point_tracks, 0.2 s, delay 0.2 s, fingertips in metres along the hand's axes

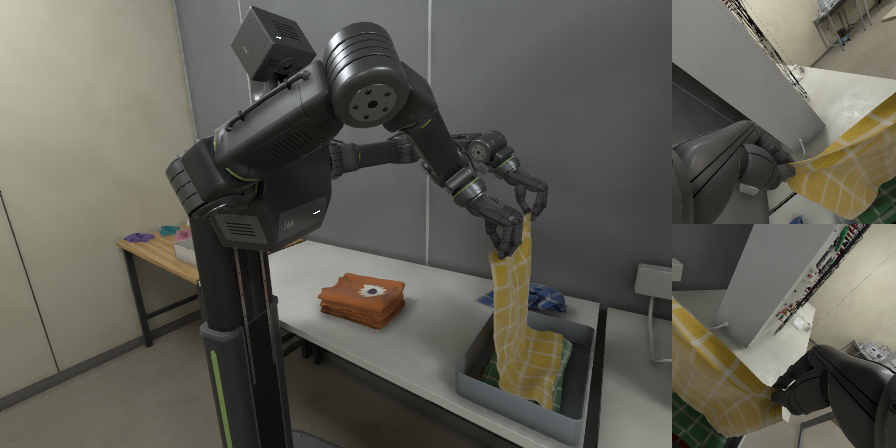R 323 52 615, 16 96 24, 78 2 -63, 0, tips 14 35 104, 18 45 106, 2 38 105, -11 39 102, -23 40 92. L 475 -20 781, 13 97 19, -75 -3 66, 0, tips 14 -38 103, 18 -44 106, 4 -37 105, -11 -38 102, -23 -40 91. Base. Camera 547, -6 -97 -25
0: (500.9, 188.6, 0.587)
1: (497.8, 249.9, 0.621)
2: (509.3, 250.7, 0.609)
3 thumb: (0.014, 0.035, 0.104)
4 index: (0.018, 0.045, 0.106)
5 middle: (0.002, 0.038, 0.105)
6 ring: (-0.011, 0.039, 0.102)
7 little: (-0.023, 0.040, 0.092)
10: (529.5, 165.2, 0.758)
11: (525.6, 214.8, 0.788)
12: (535.1, 214.9, 0.774)
13 thumb: (0.014, -0.038, 0.103)
14 index: (0.018, -0.044, 0.106)
15 middle: (0.004, -0.037, 0.105)
16 ring: (-0.011, -0.038, 0.102)
17 little: (-0.023, -0.040, 0.091)
base: (0.000, 0.000, 0.000)

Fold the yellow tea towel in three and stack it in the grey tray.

0: (488.5, 201.9, 0.607)
1: (486.0, 260.5, 0.641)
2: (497.0, 261.5, 0.629)
3 thumb: (0.017, 0.062, 0.088)
4 index: (0.016, 0.024, 0.096)
5 middle: (0.005, 0.030, 0.100)
7 little: (-0.024, 0.040, 0.092)
10: (518.2, 176.1, 0.778)
11: (514.5, 224.1, 0.808)
12: (523.8, 224.4, 0.795)
13 thumb: (0.017, -0.063, 0.089)
14 index: (0.016, -0.025, 0.097)
15 middle: (0.005, -0.029, 0.100)
